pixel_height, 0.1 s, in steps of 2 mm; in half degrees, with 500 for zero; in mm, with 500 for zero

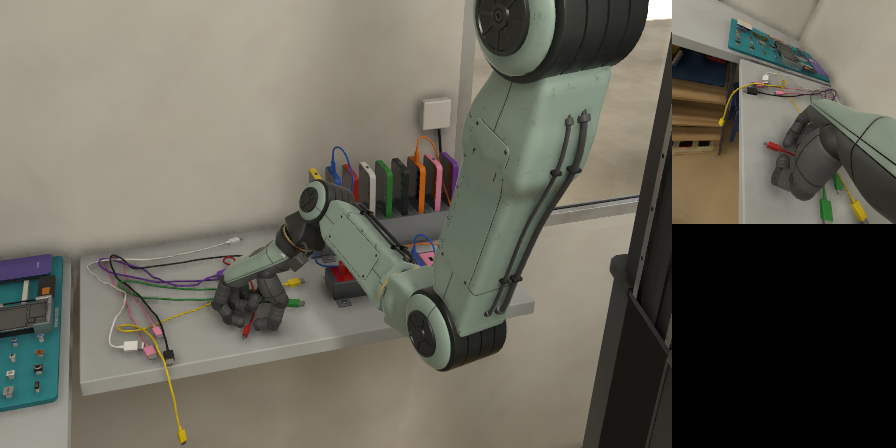R -150 766 1065, -4 99 -12, -95 0 30, 5, tips 22 39 128, 24 74 130, 8 52 90, -14 49 79. Camera 1612, 0 47 88, 100 1 0

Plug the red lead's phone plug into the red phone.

R249329422500500500495t500505498i500495498m500499496r500500496
